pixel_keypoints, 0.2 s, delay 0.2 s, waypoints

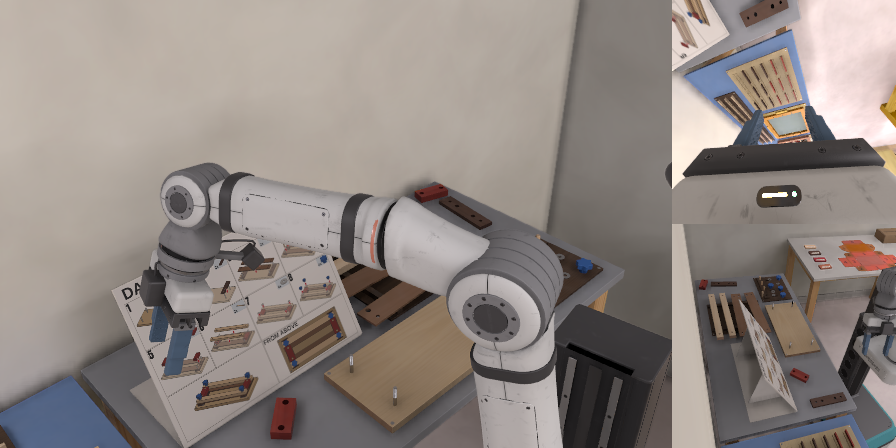R -222 163 958, -27 88 39, 46 48 -75, 60. Base. Camera 1922, -4 -84 -55

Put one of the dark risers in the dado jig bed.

R348566499323658499340713499 B457499513
